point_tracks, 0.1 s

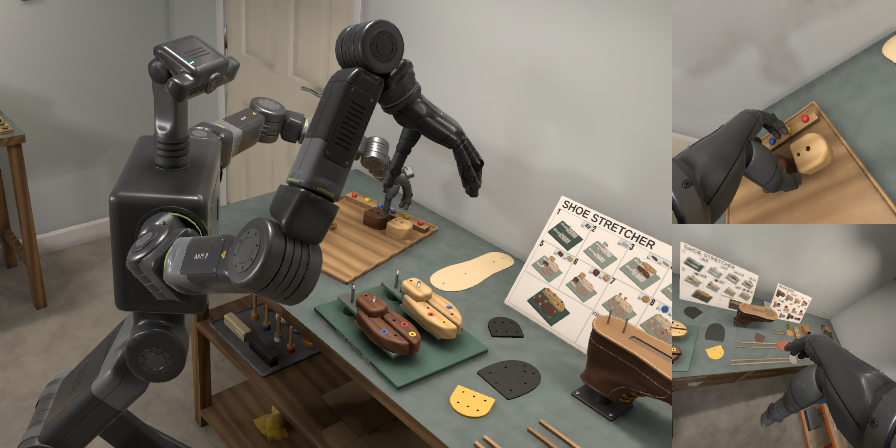R 136 -61 1069, -6 88 47, 100 3 7, 96, tips 15 -12 123, 21 106 124, 4 106 125, -13 107 122, -28 104 102. L 171 -42 2094, -6 88 47, -65 32 -69, 65, tips 14 -7 124, 24 -86 126, 7 -87 125, -10 -41 66, -21 -39 59. Base. Camera 1022, 6 -88 -47
0: (438.3, 101.9, 1.013)
1: (388.6, 179.7, 1.065)
2: (467.3, 182.1, 1.074)
3: (0.015, -0.012, 0.123)
4: (0.021, 0.106, 0.124)
5: (0.004, 0.106, 0.125)
6: (-0.013, 0.107, 0.122)
7: (-0.028, 0.104, 0.102)
10: (399.3, 169.7, 2.037)
11: (386.0, 212.8, 2.065)
12: (403.7, 203.6, 2.123)
13: (0.014, -0.007, 0.124)
14: (0.024, -0.086, 0.126)
15: (0.007, -0.087, 0.125)
16: (-0.010, -0.041, 0.066)
17: (-0.021, -0.039, 0.059)
base: (0.000, 0.000, 0.000)

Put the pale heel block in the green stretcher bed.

0: (438.3, 101.9, 1.013)
1: (388.6, 179.7, 1.065)
2: (467.3, 182.0, 1.074)
10: (400.4, 171.5, 2.035)
11: (387.1, 214.6, 2.063)
12: (404.7, 205.3, 2.121)
14: (0.024, -0.086, 0.125)
